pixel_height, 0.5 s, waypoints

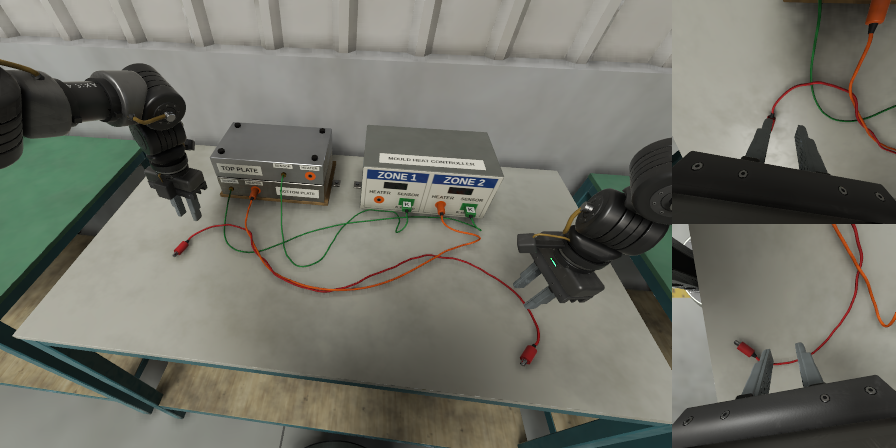R 360 517 290, -14 99 3, -10 -4 99, 32. L -348 520 505, -6 100 -6, 95 4 -31, 32. Base. Head 3 48. Camera 619, 0 74 67, 100 0 0

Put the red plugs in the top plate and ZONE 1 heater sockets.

R548334073484429522500 L176227070473508506500 B500500500
